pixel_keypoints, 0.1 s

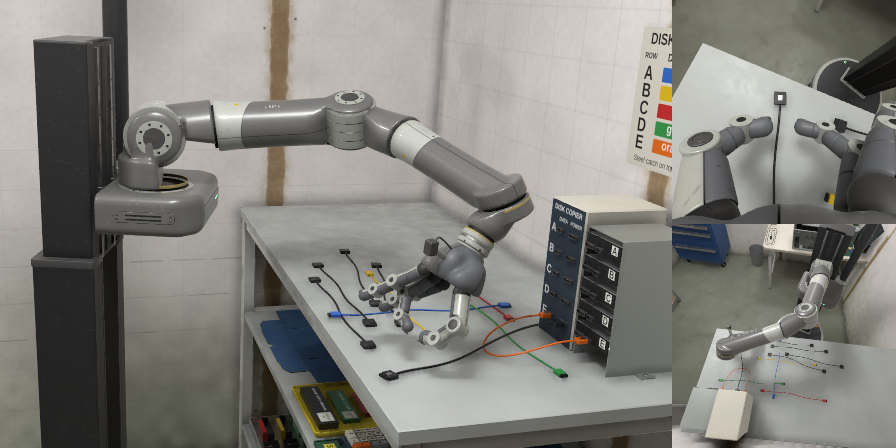R 132 190 1431, -56 83 -3, -55 -34 76, 26, tips 0 -26 158, 30 123 159, 0 23 160, -30 125 157. Base. Camera 613, 5 -97 -26

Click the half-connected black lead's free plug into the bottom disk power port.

R609597503574689499559673496t500500500i500503497m500501499r500500500
